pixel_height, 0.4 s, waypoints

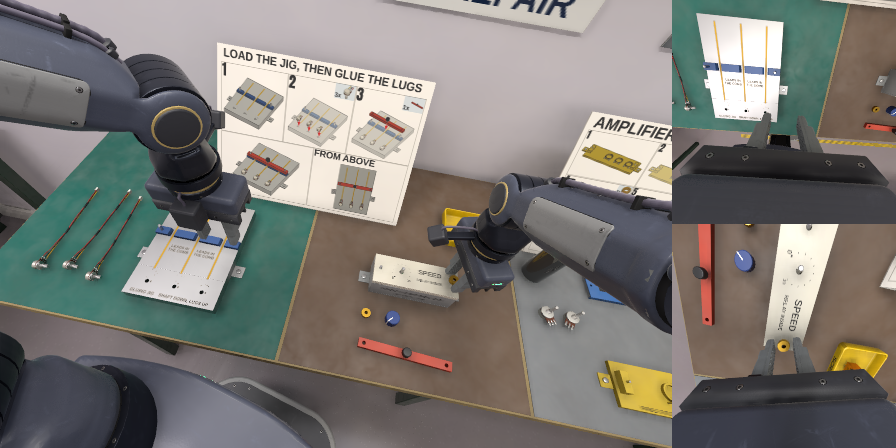R 263 503 233, 1 100 0, -10 0 100, 25. L -145 411 251, 0 100 0, 98 0 -19, 37. Base. Camera 575, 7 83 56, 100 -8 0

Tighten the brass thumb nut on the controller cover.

R454278071500398500500 L218232163 B500500500
